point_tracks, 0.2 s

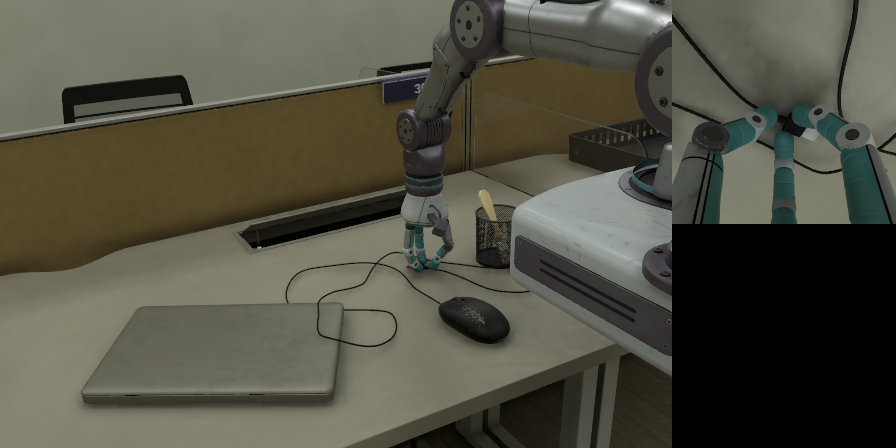R 148 63 1090, 6 92 39, -93 -9 36, 14, tips 0 -13 124, 12 7 124, -13 7 124. Camera 500, -6 -92 -38
0: (423.2, 193.1, 1.044)
1: (434.1, 261.9, 1.084)
2: (413.8, 259.6, 1.096)
3: (0.000, -0.013, 0.124)
4: (0.012, 0.007, 0.124)
5: (-0.013, 0.007, 0.124)

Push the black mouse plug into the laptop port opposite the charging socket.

0: (423.3, 193.4, 1.044)
1: (431.5, 261.8, 1.086)
2: (416.6, 260.1, 1.095)
3: (0.000, -0.009, 0.122)
4: (0.004, 0.003, 0.121)
5: (-0.006, 0.003, 0.121)
